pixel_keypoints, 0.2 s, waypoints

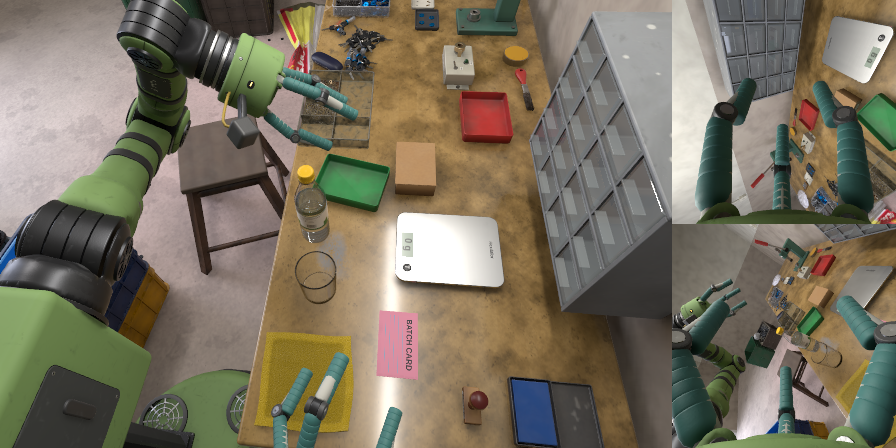R 12 152 409, 42 -72 55, 83 55 8, 102. L 1 -137 541, 87 32 37, -46 80 38, 61. Camera 1507, -5 -53 -85

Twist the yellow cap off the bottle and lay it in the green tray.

R463864680475664644553754669 L416292551472387591508329577
